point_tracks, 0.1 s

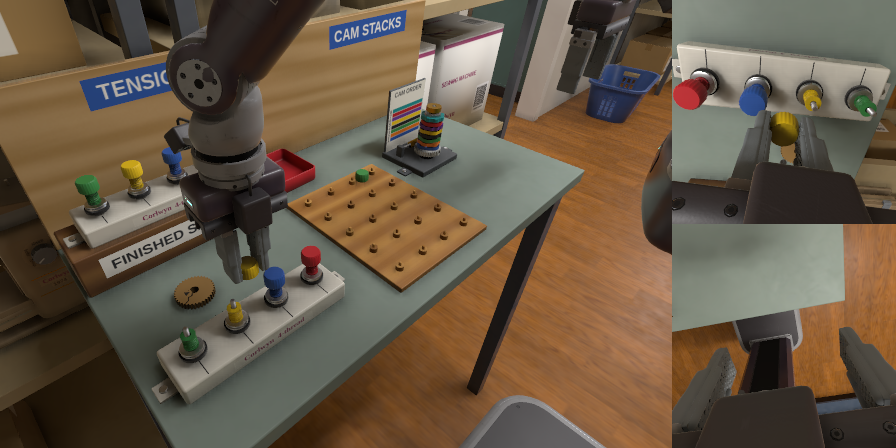R 421 -252 715, -1 79 62, 74 -41 53, 94. L -106 46 490, -2 79 61, -78 37 -50, 25. Base. Camera 454, 1 -78 -62
0: (609.1, -2.0, 0.640)
1: (565.5, 84.2, 0.684)
2: (593.8, 69.1, 0.745)
10: (231.8, 173.8, 0.416)
11: (228.0, 269.8, 0.479)
12: (261.7, 254.0, 0.501)
base: (0.000, 0.000, 0.000)

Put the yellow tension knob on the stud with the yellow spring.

0: (609.1, -1.9, 0.641)
1: (565.5, 84.2, 0.685)
2: (593.8, 69.1, 0.745)
10: (214.2, 186.7, 0.403)
11: (219.0, 285.1, 0.464)
12: (244.3, 265.6, 0.489)
